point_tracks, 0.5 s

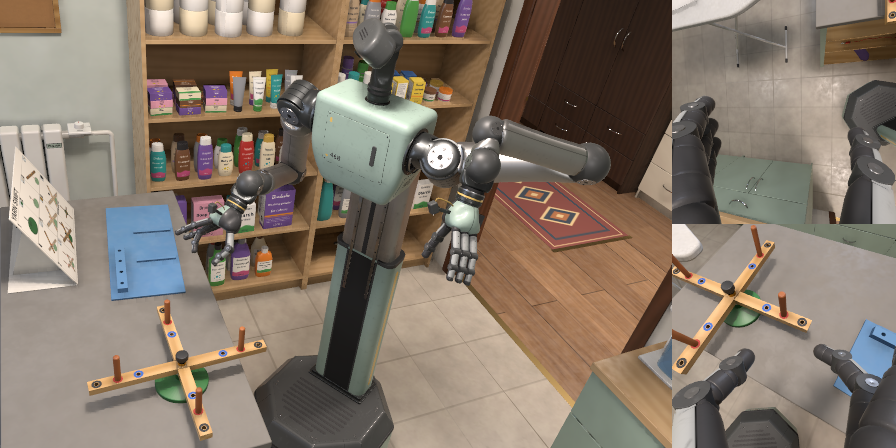R -366 83 1711, -51 85 -13, -81 -42 41, 59, tips 0 -39 145, 23 102 129, 0 38 147, -23 102 129. L 240 89 1367, -34 92 19, -34 -31 89, 126, tips 0 76 145, 23 -74 147, 0 -74 147, -23 -74 147. Base. Camera 2151, 14 -82 -56
0: (227.7, 216.4, 1.726)
1: (215.2, 259.0, 1.695)
2: (194.9, 246.5, 1.727)
3: (0.000, -0.039, 0.145)
4: (0.023, 0.102, 0.129)
5: (0.000, 0.038, 0.147)
6: (-0.023, 0.102, 0.129)
10: (462.0, 213.1, 1.344)
11: (426.4, 251.2, 1.431)
12: (458.7, 274.9, 1.302)
13: (0.000, 0.076, 0.145)
14: (0.023, -0.074, 0.147)
15: (0.000, -0.074, 0.147)
16: (-0.023, -0.074, 0.147)
base: (0.000, 0.000, 0.000)

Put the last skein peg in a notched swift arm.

done
